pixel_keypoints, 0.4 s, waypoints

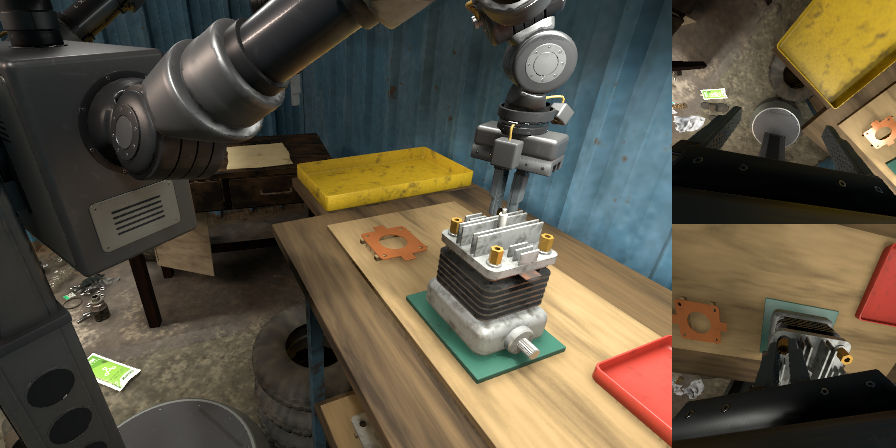R 253 -23 592, 0 88 48, 70 34 -62, 13. L -147 -321 991, 0 88 48, 79 29 -53, 110. Camera 1297, 0 -88 -48

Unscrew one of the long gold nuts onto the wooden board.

R682359502659476483671475521 L438233500460315500424306500
